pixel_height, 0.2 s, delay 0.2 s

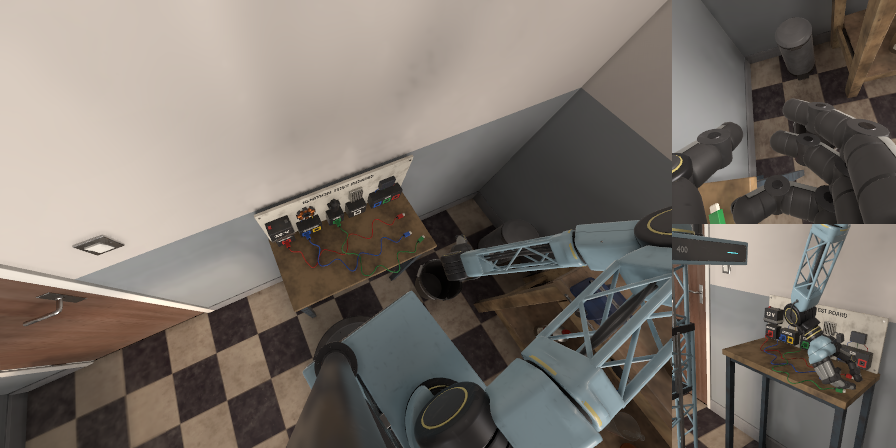R 553 1005 308, 57 73 37, 24 28 -93, 28, tips 0 -54 176, 30 8 176, 0 -3 168, -30 -25 120. Base. Head 56 66. Camera 1130, 0 91 41, 100 0 0

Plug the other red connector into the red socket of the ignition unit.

R459249122500495500501i500503502m500500500r500500500 B500500500
